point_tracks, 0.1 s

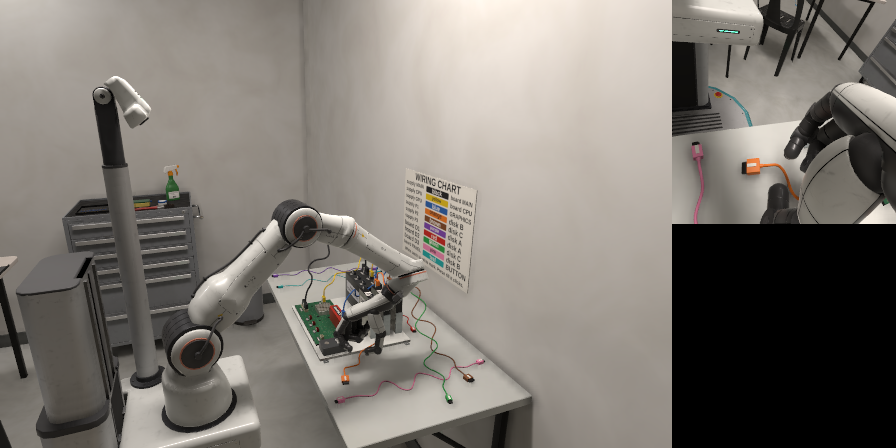R 68 389 1246, -8 100 3, -95 -8 32, 19, tips 24 38 155, 24 95 157, 9 62 105, -14 57 94, -30 55 85. Base. Camera 814, -1 -96 -29
0: (360.7, 313.2, 1.242)
1: (363.8, 354.0, 1.240)
2: (351.4, 351.7, 1.252)
3: (0.024, 0.038, 0.155)
4: (0.024, 0.095, 0.157)
5: (0.009, 0.062, 0.105)
6: (-0.014, 0.057, 0.094)
7: (-0.030, 0.055, 0.085)
base: (0.000, 0.000, 0.000)

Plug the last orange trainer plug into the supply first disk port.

0: (356.3, 316.7, 1.253)
1: (362.2, 357.6, 1.242)
2: (349.4, 356.9, 1.248)
3: (0.024, 0.038, 0.154)
4: (0.024, 0.095, 0.156)
7: (-0.030, 0.056, 0.085)
